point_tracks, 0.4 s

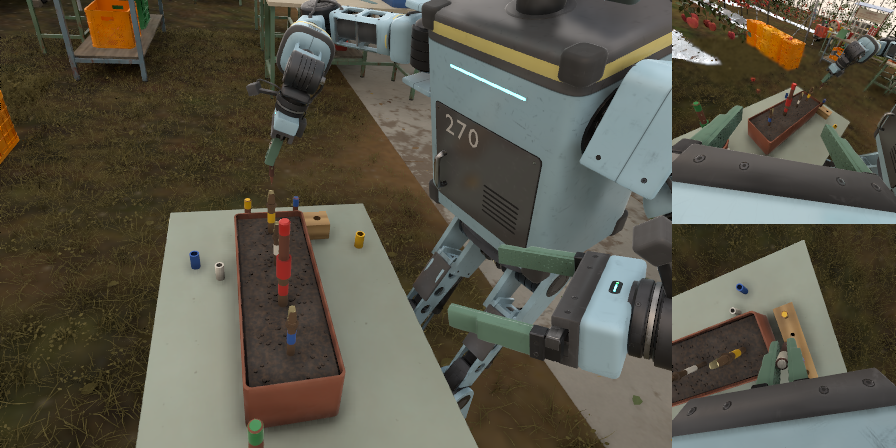R -150 -152 981, -40 75 52, -9 -60 80, 11. L 153 60 428, -75 -13 65, 63 -42 65, 110. Base. Camera 706, 9 -80 -59
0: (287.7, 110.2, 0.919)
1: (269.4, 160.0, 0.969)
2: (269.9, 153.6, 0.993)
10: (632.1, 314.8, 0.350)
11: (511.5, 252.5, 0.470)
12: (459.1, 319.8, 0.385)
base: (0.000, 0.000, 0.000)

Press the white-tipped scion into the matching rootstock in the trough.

0: (288.8, 89.8, 0.871)
1: (269.8, 142.6, 0.924)
2: (269.7, 138.5, 0.940)
10: (632.3, 314.9, 0.350)
11: (511.5, 252.5, 0.470)
12: (459.2, 319.9, 0.385)
